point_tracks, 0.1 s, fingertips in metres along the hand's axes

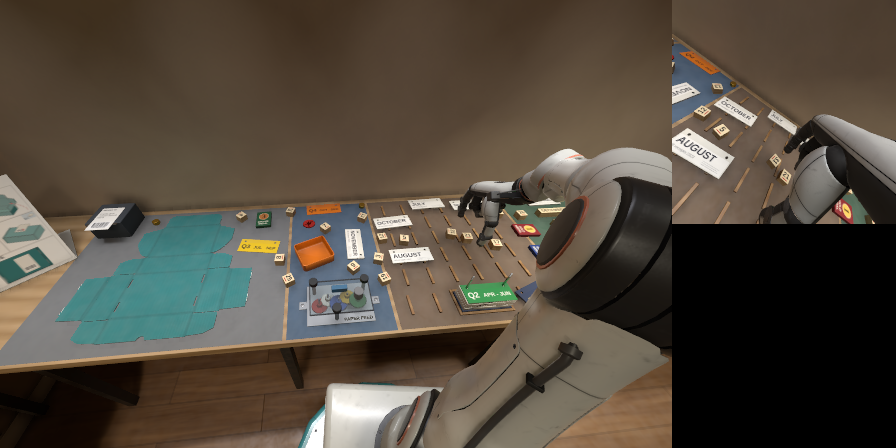R 413 5 762, -1 73 68, -8 -68 73, 70, tips 21 4 177, 22 129 178, 9 62 105, -14 57 94, -31 55 85. Base. Camera 1433, 0 -72 -69
0: (486.8, 192.5, 0.681)
1: (477.5, 235.0, 0.729)
2: (463.3, 214.9, 0.795)
3 thumb: (0.021, 0.004, 0.177)
4 index: (0.022, 0.129, 0.178)
5 middle: (0.009, 0.062, 0.105)
6 ring: (-0.014, 0.057, 0.094)
7 little: (-0.031, 0.055, 0.085)
base: (0.000, 0.000, 0.000)

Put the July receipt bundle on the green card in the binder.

0: (480.4, 182.2, 0.718)
1: (472.1, 223.1, 0.769)
2: (458.9, 204.5, 0.834)
3 thumb: (0.021, 0.004, 0.176)
6 ring: (-0.014, 0.057, 0.093)
7 little: (-0.030, 0.055, 0.084)
